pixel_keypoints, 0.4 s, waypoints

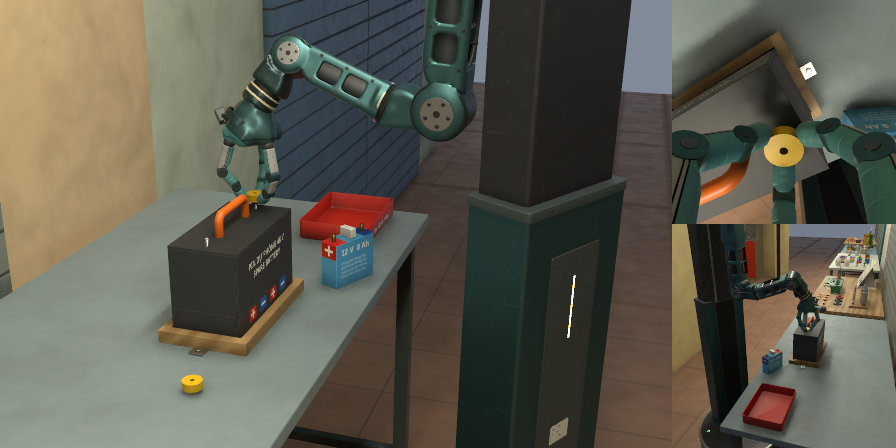R -139 -53 1536, 0 94 35, 98 -7 19, 23, tips 0 -19 151, 17 10 151, -18 10 151. Base. Camera 1450, 0 -94 -35

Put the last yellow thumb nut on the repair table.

R417335498411438499427437497t500510495i483490491m515491492 B500500500
